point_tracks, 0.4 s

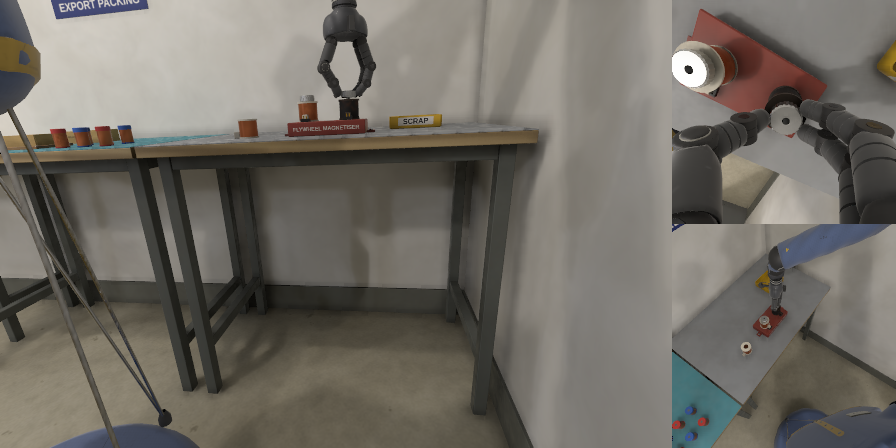R 30 -348 844, 5 95 32, 95 -14 27, 32, tips 0 -27 177, 15 27 178, -15 27 178. Base. Camera 845, -5 -95 -31
0: (344.5, 34.7, 0.807)
1: (336.9, 87.7, 0.837)
2: (355.9, 87.1, 0.851)
3: (0.000, -0.027, 0.177)
4: (0.015, 0.027, 0.178)
5: (-0.015, 0.027, 0.178)
base: (0.000, 0.000, 0.000)

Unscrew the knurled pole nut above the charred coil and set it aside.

0: (344.4, 35.4, 0.809)
1: (336.4, 88.9, 0.862)
2: (357.0, 86.8, 0.832)
3: (0.000, -0.032, 0.177)
4: (0.015, 0.031, 0.178)
5: (-0.015, 0.031, 0.178)
